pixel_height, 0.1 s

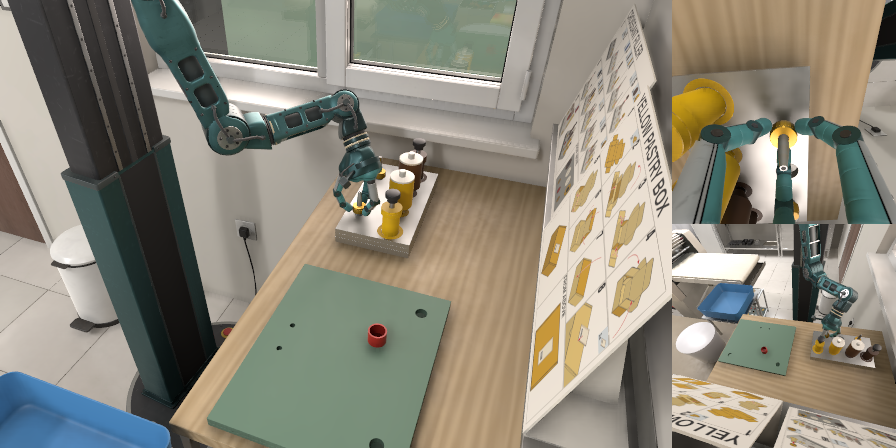R 51 742 1028, -1 100 0, -58 0 81, 33, tips 0 -25 152, 20 12 152, -22 13 152. Base. Camera 810, 0 61 79, 100 1 0

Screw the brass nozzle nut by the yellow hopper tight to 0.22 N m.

R358205067500451500501t500501499i499500500m501500500 B500500500
